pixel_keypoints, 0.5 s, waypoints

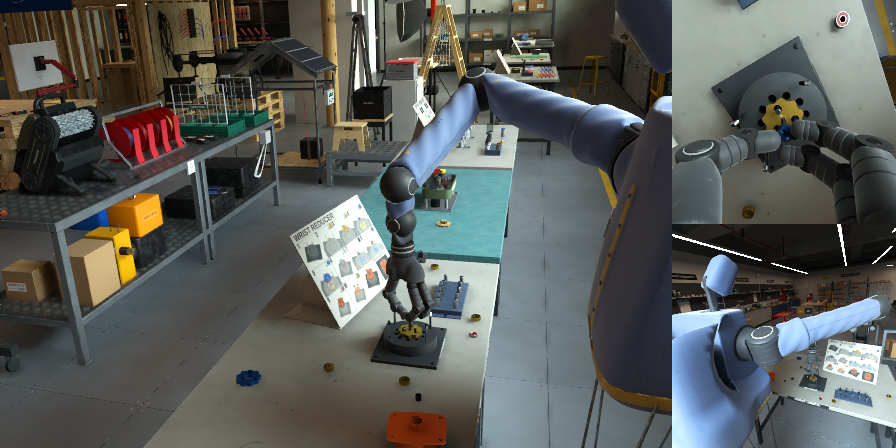R 187 242 1620, 10 94 32, 65 18 -74, 3, tips 0 -15 160, 15 16 161, -15 3 158. Base. Camera 871, -5 -94 -33

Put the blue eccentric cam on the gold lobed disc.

R567576501568637499572639503t500508496i500487493m500498499 B500500500
